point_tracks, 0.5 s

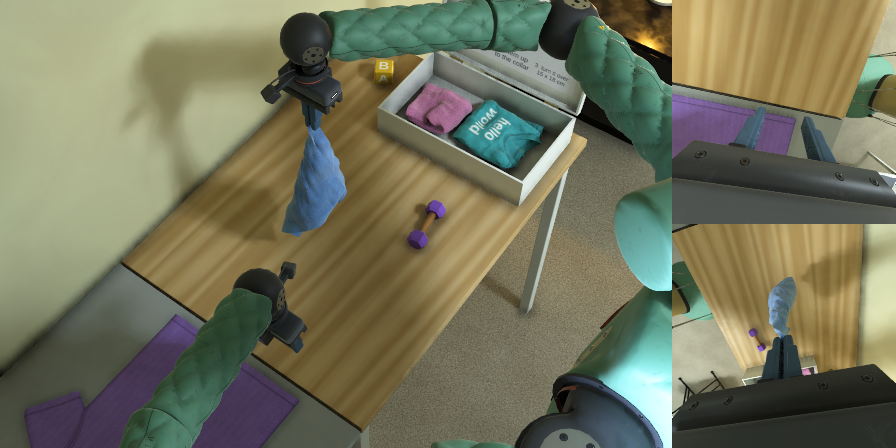R -43 -192 1713, 4 57 82, -79 -49 38, 3. L -96 213 1718, 16 46 87, 79 47 -39, 51. Base. Camera 1670, -4 -58 -81
0: (308.1, 75.0, 1.615)
1: (316.9, 123.0, 1.709)
2: (307.5, 117.6, 1.717)
10: (269.5, 312.7, 1.613)
11: (298.5, 346.3, 1.704)
12: (269.3, 326.8, 1.732)
base: (0.000, 0.000, 0.000)

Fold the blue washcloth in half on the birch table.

0: (307.1, 78.2, 1.605)
1: (315.9, 126.0, 1.699)
2: (307.2, 121.2, 1.707)
10: (269.3, 312.4, 1.613)
11: (298.3, 346.0, 1.704)
12: (269.1, 326.5, 1.732)
